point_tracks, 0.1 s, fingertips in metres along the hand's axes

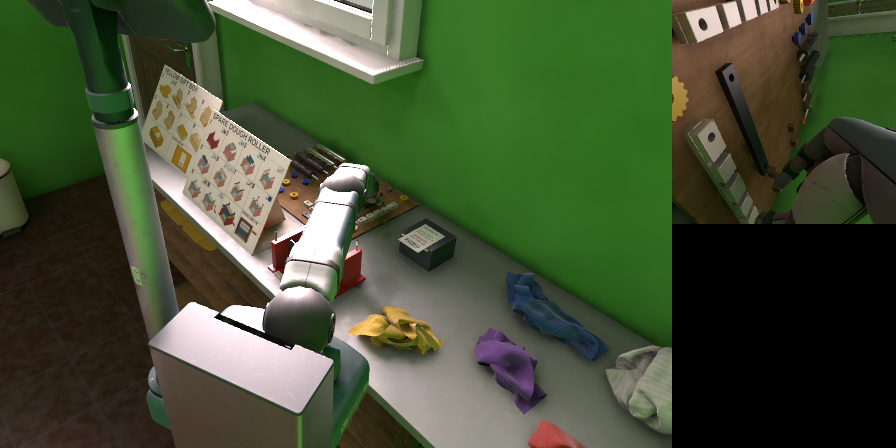R 131 -73 1724, 58 38 72, -50 -52 69, 15, tips 15 26 124, 15 68 126, 7 43 74. Base. Camera 1890, 2 -80 -59
0: (355.5, 182.9, 1.638)
1: (380.0, 202.5, 1.712)
2: (373.9, 197.0, 1.736)
3 thumb: (0.015, 0.026, 0.124)
4 index: (0.015, 0.068, 0.126)
5 middle: (0.007, 0.043, 0.074)
base: (0.000, 0.000, 0.000)

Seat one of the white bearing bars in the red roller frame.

0: (355.0, 186.8, 1.645)
1: (379.4, 205.9, 1.720)
2: (373.2, 200.4, 1.744)
5 middle: (0.006, 0.043, 0.073)
